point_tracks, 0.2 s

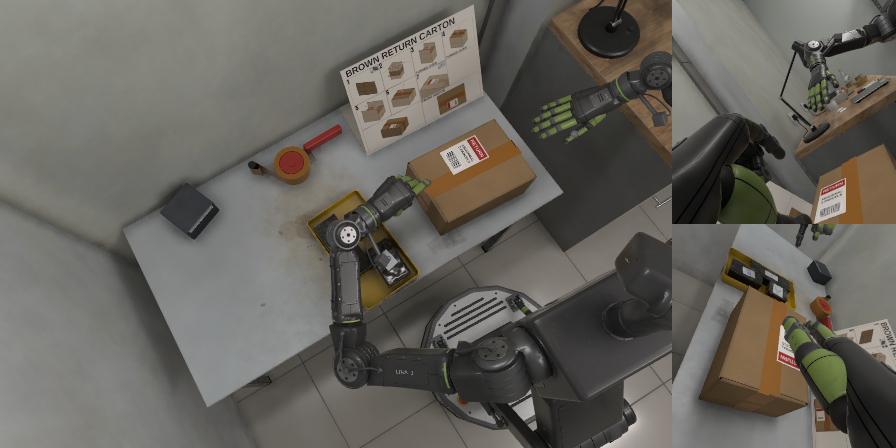R 593 -237 1284, 1 29 96, -98 21 -6, 29, tips 55 104 74, 27 143 97, 5 153 102, -18 145 97, -40 123 85. L 197 -73 1244, 61 -22 77, -51 63 58, 40, tips 15 -9 124, 15 -84 125, 7 -44 75, -10 -41 66, -21 -40 59. Base. Camera 1482, -6 -28 -96
0: (596.2, 103.3, 1.169)
1: (582.6, 125.9, 1.285)
2: (563.7, 130.0, 1.282)
3: (0.055, 0.104, 0.074)
4: (0.027, 0.143, 0.097)
5: (0.005, 0.153, 0.102)
6: (-0.018, 0.145, 0.097)
7: (-0.040, 0.123, 0.085)
10: (390.6, 202.0, 1.152)
11: (409.1, 200.9, 1.262)
12: (424.2, 184.5, 1.227)
13: (0.015, -0.009, 0.124)
14: (0.015, -0.084, 0.125)
15: (0.007, -0.044, 0.075)
16: (-0.010, -0.041, 0.066)
17: (-0.021, -0.040, 0.059)
base: (0.000, 0.000, 0.000)

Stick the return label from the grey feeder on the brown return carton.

done
